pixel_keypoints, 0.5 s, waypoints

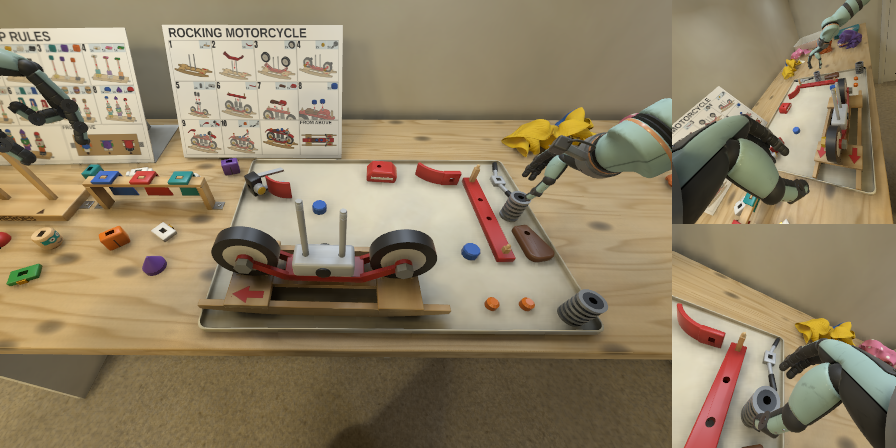R 374 -77 538, -24 56 79, 40 -69 60, 57, tips 13 5 104, 18 74 105, 3 74 106. L -297 -84 292, 24 80 55, -71 53 -46, 22, tips 13 -15 104, 12 -63 105, 6 -36 62. Base. Head 0 31. Camera 450, 0 -66 -75

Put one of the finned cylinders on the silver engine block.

R733398575680483565680446560t500500500i500500500m500500500 L119168500190392497242366504t500500500i500499500m500500500 B500500500
